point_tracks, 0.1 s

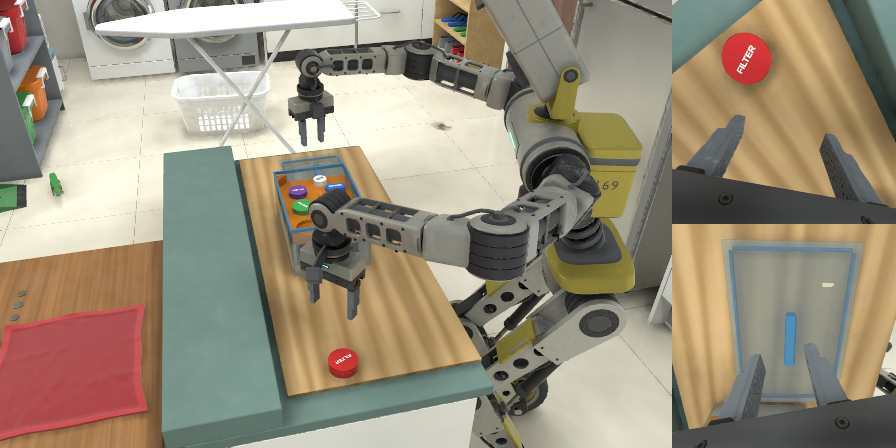R -64 -229 1646, 1 83 56, 88 -27 38, 39. L -5 150 1147, 1 83 56, -83 -31 47, 74. Base. Camera 871, -2 -83 -56
0: (309.7, 96.0, 1.578)
1: (301.4, 140.5, 1.635)
2: (321.2, 135.6, 1.657)
10: (331.2, 251.6, 1.080)
11: (311.8, 293.7, 1.169)
12: (353.4, 312.1, 1.125)
base: (0.000, 0.000, 0.000)

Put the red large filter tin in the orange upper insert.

0: (309.7, 95.9, 1.578)
1: (301.5, 140.4, 1.634)
2: (321.2, 135.6, 1.657)
10: (336.8, 275.8, 1.055)
11: (316.2, 317.7, 1.143)
12: (359.9, 336.2, 1.101)
